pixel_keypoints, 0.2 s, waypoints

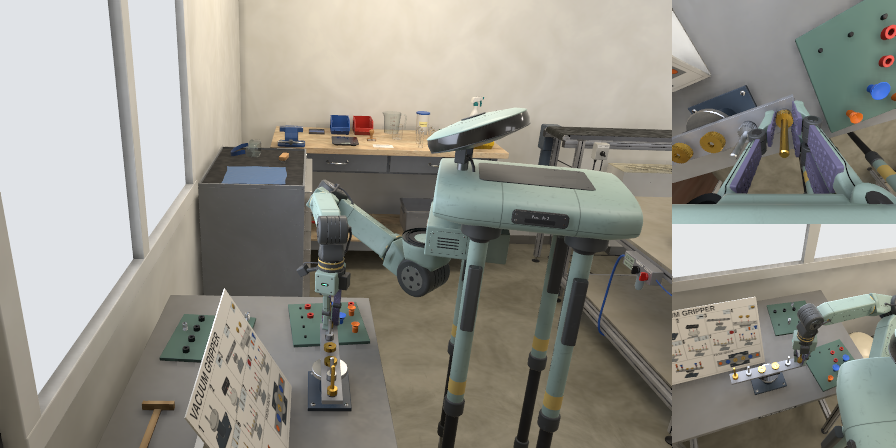R -18 243 1433, -4 93 36, 31 -33 89, 20. Base. Camera 860, 4 -93 -36

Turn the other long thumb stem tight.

R494578500489648497495634503 B500500500
